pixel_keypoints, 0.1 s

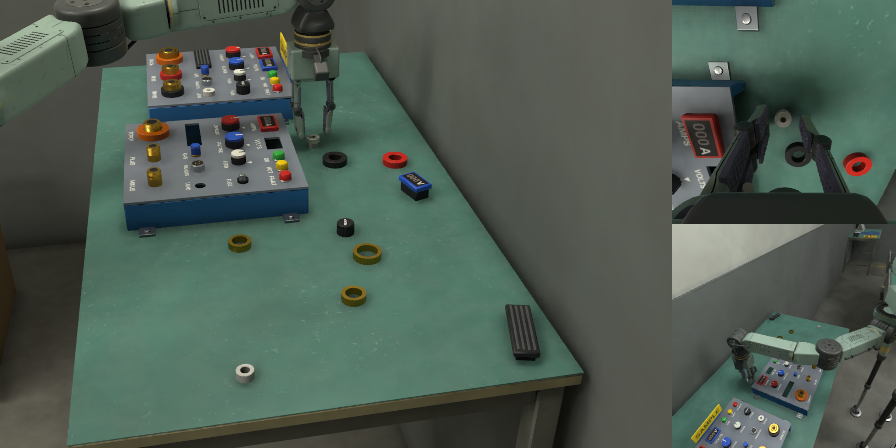R -41 -181 1479, -1 85 52, 98 -11 18, 37. Base. Camera 664, 1 -85 -52

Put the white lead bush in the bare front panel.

R476258501 B500500500
